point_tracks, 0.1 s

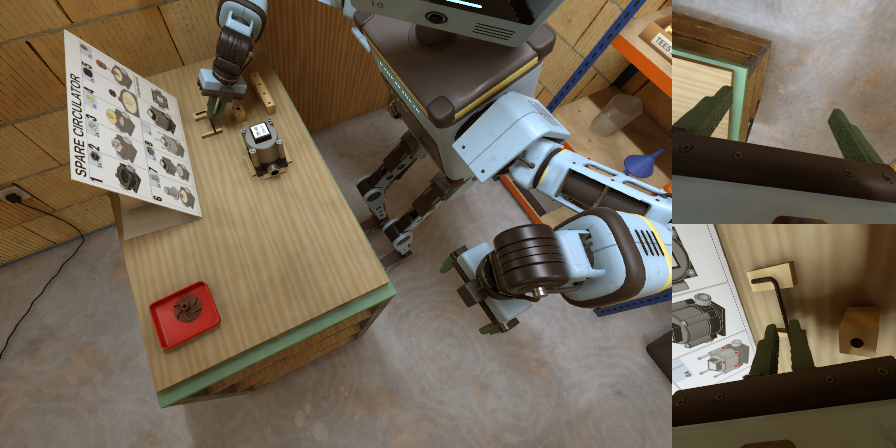R -343 -311 974, -47 55 69, 77 -12 62, 14. L 231 130 614, -3 42 91, 46 81 -36, 110. Base. Camera 838, 3 -41 -91
0: (223.7, 76.3, 0.891)
1: (207.1, 111.9, 0.963)
2: (219.1, 112.9, 0.984)
10: (495.7, 278.2, 0.504)
11: (487.9, 330.4, 0.590)
12: (444.2, 265.1, 0.637)
base: (0.000, 0.000, 0.000)

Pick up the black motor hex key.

0: (223.7, 77.1, 0.892)
1: (207.2, 112.5, 0.964)
2: (219.1, 113.4, 0.985)
10: (495.7, 278.1, 0.505)
11: (487.9, 330.3, 0.591)
12: (444.2, 265.1, 0.637)
